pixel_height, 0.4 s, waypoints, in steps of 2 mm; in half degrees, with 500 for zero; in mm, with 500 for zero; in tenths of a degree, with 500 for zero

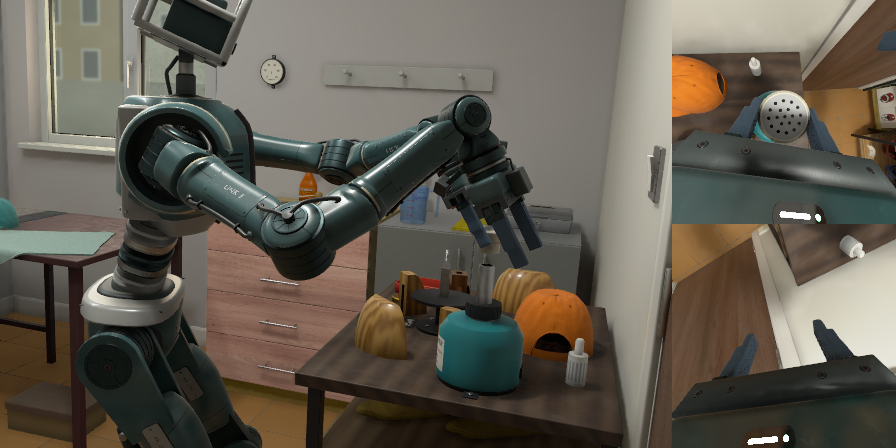R 286 200 959, 48 87 -13, 47 -13 87, 78. L 281 221 1151, 46 83 -32, -58 1 -81, 59. Base. Camera 1284, 1 18 98, 100 -5 0

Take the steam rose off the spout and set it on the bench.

R525248542549587486500 L463222542500500500490 B500500500
